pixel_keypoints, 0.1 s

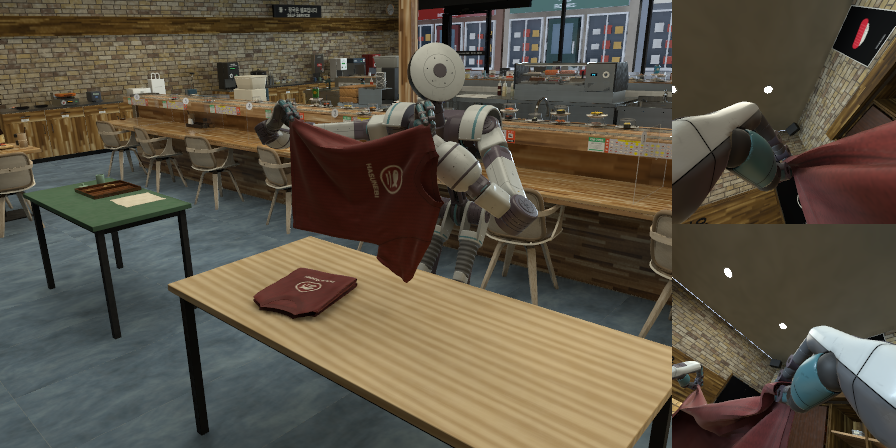R -156 -402 2147, 50 40 -77, 4 -90 -44, 0, tips 22 47 154, 30 63 155, 4 57 153. L 294 -320 1807, 4 46 -89, 4 89 46, 0, tips 20 -47 153, 30 -64 155, 8 -55 151. Base. Camera 909, -4 -95 -30

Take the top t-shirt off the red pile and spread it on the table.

R444327499457344500457336499t505538482i498473487m502491495 L584336501590358502590345500t506464484i498528487m499504497 B500500500
